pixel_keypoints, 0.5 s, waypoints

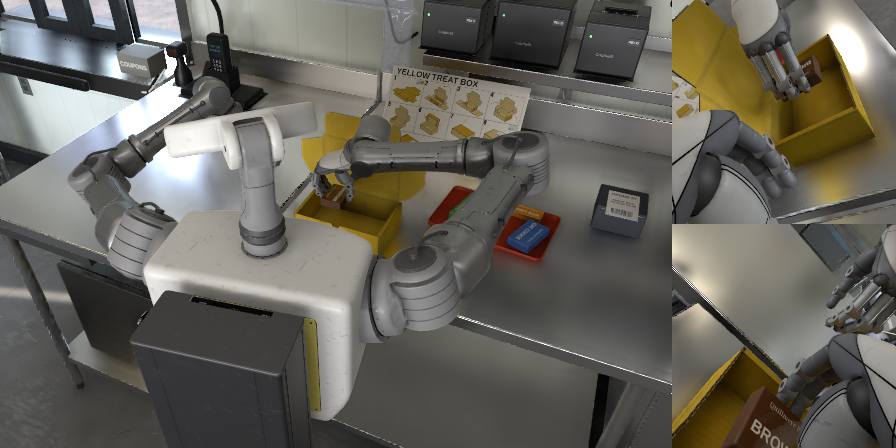R -5 -75 1473, 9 68 73, -91 -25 34, 52, tips 12 11 134, 25 79 136, 6 79 136, -11 79 132. L -198 -158 1534, 3 73 69, -100 -4 8, 37, tips 14 -24 134, 25 -77 135, 7 -78 135, -11 -78 131. Base. Camera 973, -1 -78 -62

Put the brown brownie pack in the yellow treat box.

R494421529509475530489467526t500514499i500493499m500495499r500498499 L420354500417410499435411500t500500500i500499500m500499500r500499500 B500500500
